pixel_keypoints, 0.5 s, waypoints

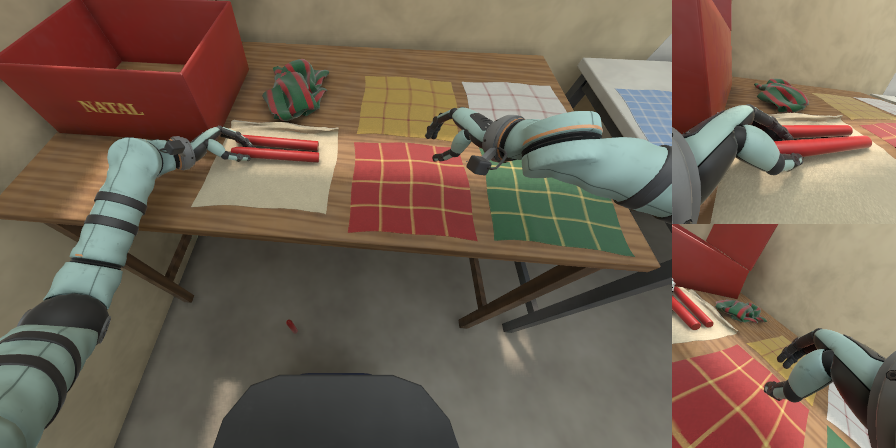R 183 -146 503, -35 23 91, -16 -97 18, 31, tips 13 17 104, 17 62 105, 4 62 105. L -202 -164 614, 85 25 47, -3 90 -44, 18, tips 14 -22 104, 17 -53 105, 4 -52 105. Base. Head 0 46. Camera 1264, 0 -51 -86

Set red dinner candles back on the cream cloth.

R653321500600403499594361501t500500500 L353358504410397509412386499t499496499i500504499m500501499
